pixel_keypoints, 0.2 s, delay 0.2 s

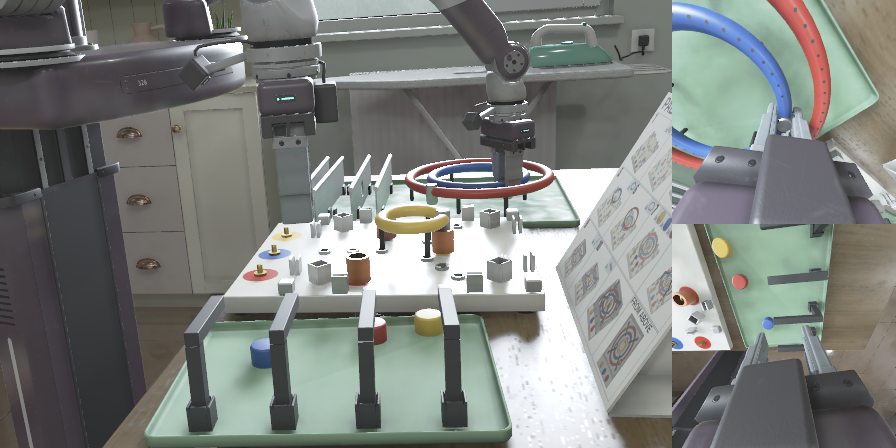R -38 -21 732, 7 96 28, 2 28 -96, 50. L 310 -67 1345, 7 96 28, 43 23 -87, 21. Base. Camera 383, -7 -96 -28

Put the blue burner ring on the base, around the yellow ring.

R450283500 L669337498672438505665435491 B500500500
